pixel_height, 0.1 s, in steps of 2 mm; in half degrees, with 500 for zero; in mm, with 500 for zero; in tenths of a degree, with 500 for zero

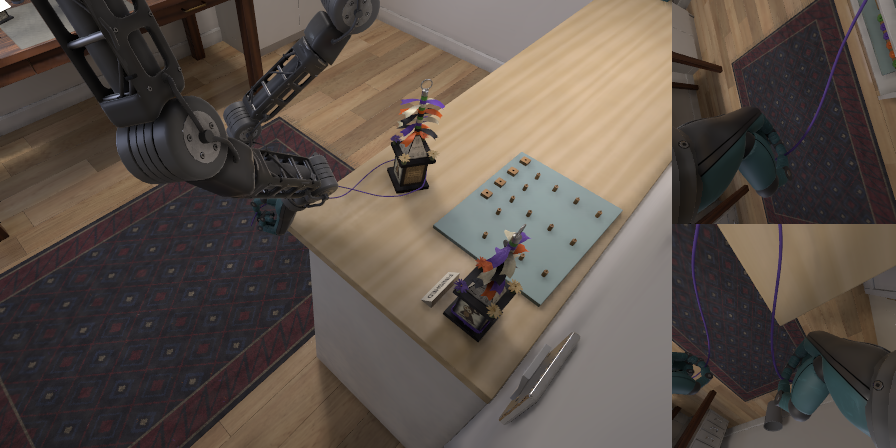R -186 757 628, -92 28 28, 21 95 -24, 0, tips 18 37 106, 19 50 107, 7 45 63, -11 43 55. L -276 840 784, -48 75 -45, -14 -58 -80, 0, tips 17 -39 105, 20 -48 106, 7 -45 63, -10 -43 56. Base. Camera 1612, 1 79 62, 100 -1 0

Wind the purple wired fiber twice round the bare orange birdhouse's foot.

R246205432501493499500t500509495i502491495m500500500r500500500 L233177389506506493500t502492496i501507496m500500500r500500500 B500500500
